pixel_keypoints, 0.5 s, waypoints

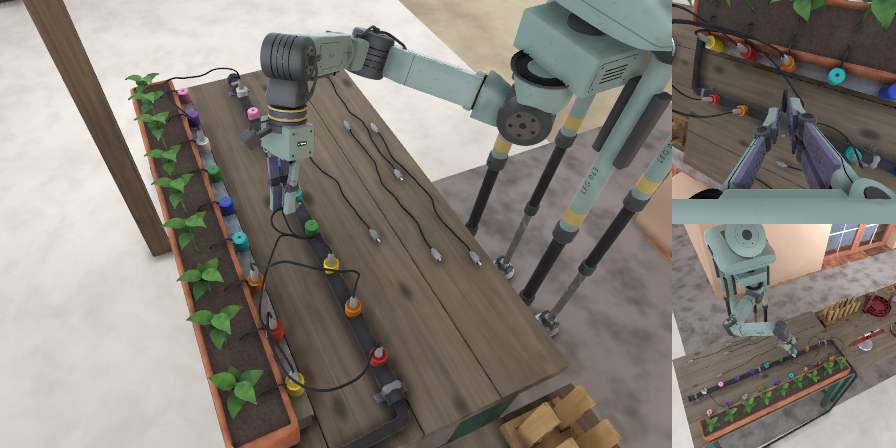R -89 -40 854, -7 88 47, -64 -40 66, 11. Base. Camera 841, 0 -63 -78

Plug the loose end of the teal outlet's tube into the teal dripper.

R396328535394432503384429486 B500500500
